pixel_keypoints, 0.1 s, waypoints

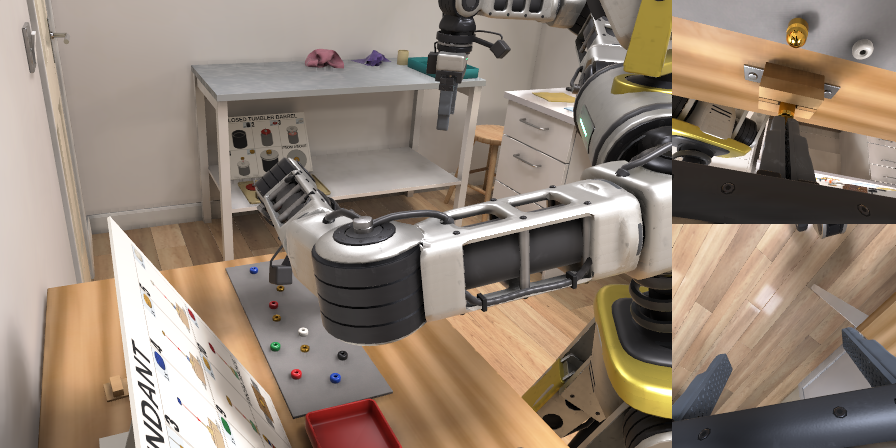R 211 -208 1130, -4 90 44, -26 41 -87, 110. L 56 84 848, 56 61 56, -37 -42 83, 1. Base. Camera 506, 4 -90 -44

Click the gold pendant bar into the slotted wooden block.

R616241500 L490509500532575511544597489 B500500500
